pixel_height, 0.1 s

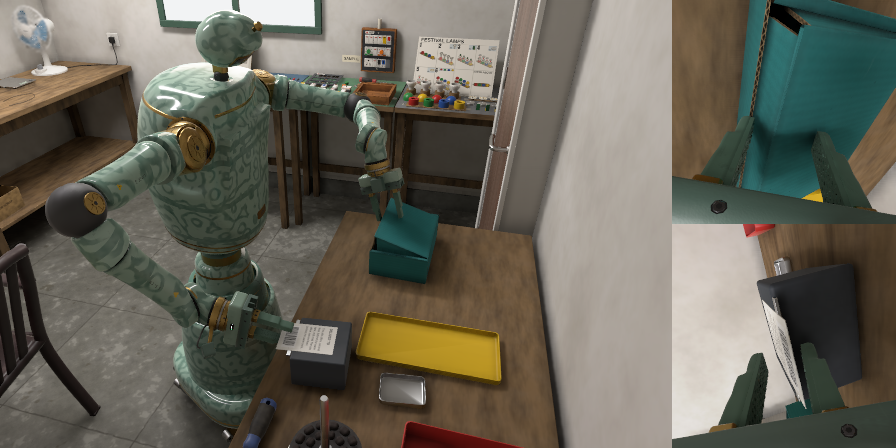R -106 712 712, 96 24 -15, -24 97 3, 30. L 145 685 1135, 25 92 -30, 90 -34 -27, 51. Base. Camera 794, 0 53 85, 100 0 0

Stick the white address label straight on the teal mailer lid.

R285333081500500500470 L389214109500500500515 B500500500
